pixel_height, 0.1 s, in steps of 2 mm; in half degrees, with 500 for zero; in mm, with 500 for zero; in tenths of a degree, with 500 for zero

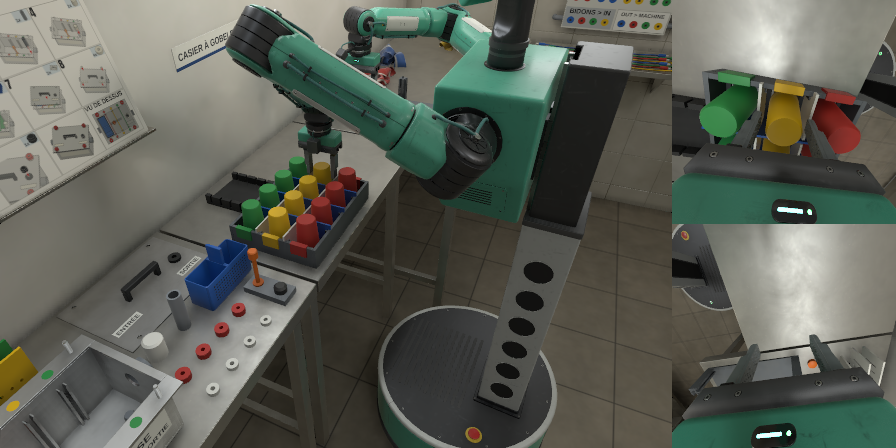R 54 560 1370, 0 100 0, -90 1 43, 74. L -64 679 1117, 0 100 -1, 90 0 -43, 64. Base. Camera 1618, -2 61 79, 100 4 0

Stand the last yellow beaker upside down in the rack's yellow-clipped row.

L321167473500500500500 B500500500
